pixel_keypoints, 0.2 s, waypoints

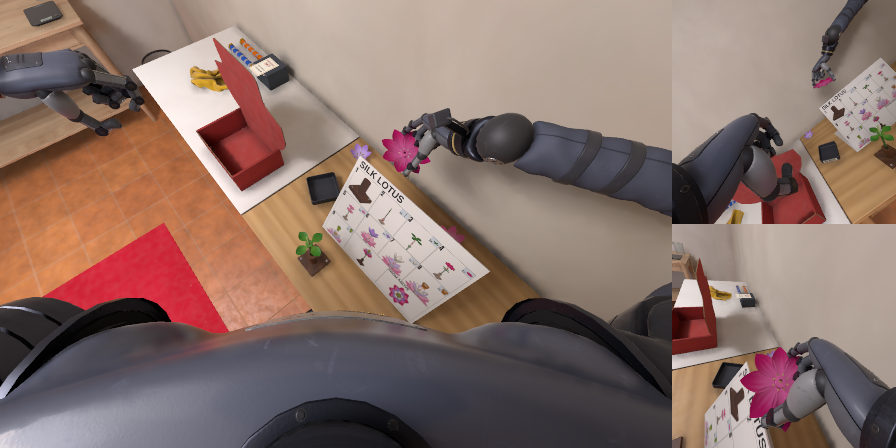R 162 -169 573, -42 31 85, 3 -94 35, 65, tips 15 -8 124, 15 100 125, 6 43 71, -10 40 63, -21 39 57. L -346 -178 420, 31 25 92, -81 58 12, 17, tips 17 -25 107, 17 -69 108, 6 -44 75, -10 -40 66, -21 -39 59. Base. Head 0 66. Camera 805, 0 -41 -91

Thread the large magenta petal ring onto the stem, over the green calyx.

R552397539526466519515430507t500504501i500496501m500500501r500500500l500500500 L195251502288353502305331501t500500500i500500500m500500500r500500499l500500500 B500500500 E501500
